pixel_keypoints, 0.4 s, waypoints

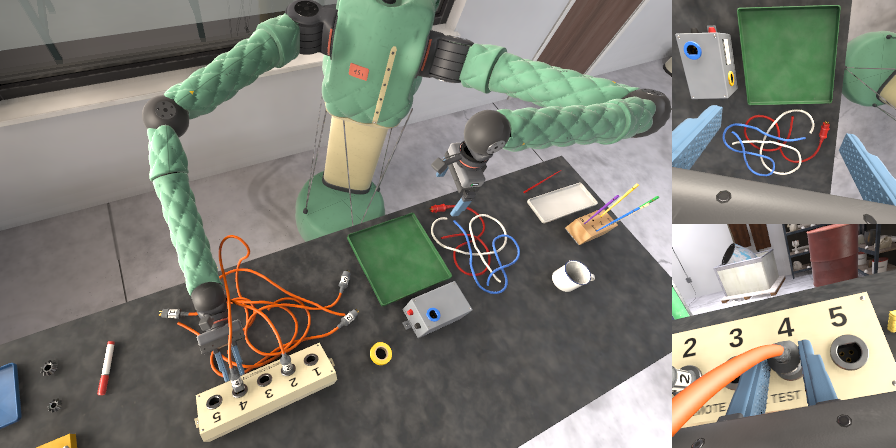R -260 379 949, 40 88 -26, -90 32 -30, 27. L 283 -81 937, -11 50 86, -16 -86 49, 110. Camera 1986, 11 -50 -86

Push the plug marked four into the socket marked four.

R384660500403725497395730506 L631404500603420500619483500
